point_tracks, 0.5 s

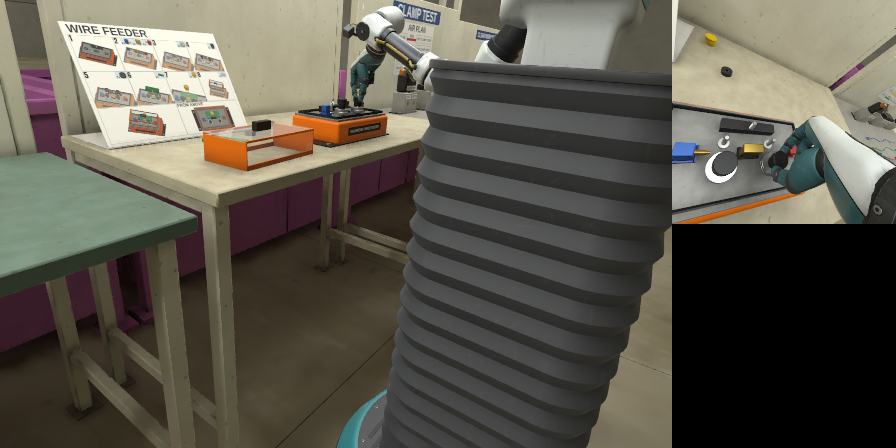R 67 -379 1236, -7 92 38, -38 -37 85, 10, tips 16 29 124, 15 65 125, 7 44 66, -10 40 58, -21 40 53. Base. Camera 1089, 6 -92 -38
0: (361.1, 52.1, 1.191)
1: (359.7, 96.2, 1.223)
2: (355.3, 95.1, 1.249)
3: (0.016, 0.029, 0.124)
4: (0.015, 0.065, 0.125)
5: (0.007, 0.044, 0.066)
6: (-0.010, 0.040, 0.058)
7: (-0.021, 0.040, 0.053)
base: (0.000, 0.000, 0.000)

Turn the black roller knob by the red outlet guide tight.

0: (360.6, 52.2, 1.191)
1: (355.3, 95.8, 1.229)
2: (358.9, 95.6, 1.244)
3: (0.017, 0.047, 0.118)
4: (0.019, 0.047, 0.119)
5: (0.007, 0.045, 0.063)
6: (-0.011, 0.042, 0.057)
7: (-0.021, 0.040, 0.052)
